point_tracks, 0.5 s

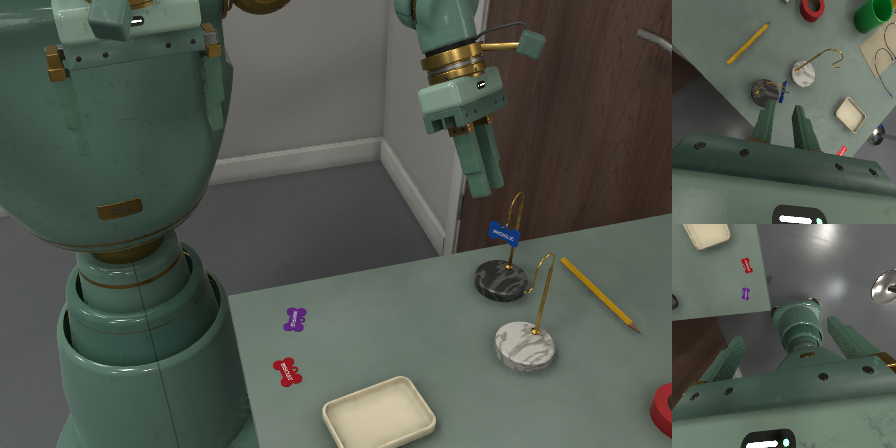R -170 -89 616, 0 80 61, -92 23 -30, 110. L 170 -47 762, 29 94 17, -60 32 -73, 24. Camera 570, 0 -80 -61
0: (123.2, -5.9, 0.543)
1: (218.2, 112.6, 0.635)
2: (74.6, 139.6, 0.596)
10: (457.3, 77.3, 0.741)
11: (476.4, 186.7, 0.745)
12: (493.5, 175.9, 0.778)

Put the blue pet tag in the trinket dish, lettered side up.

0: (122.9, -6.2, 0.543)
1: (218.0, 112.2, 0.635)
2: (74.4, 139.3, 0.596)
10: (457.8, 83.7, 0.744)
11: (477.8, 192.4, 0.747)
12: (494.2, 181.8, 0.780)
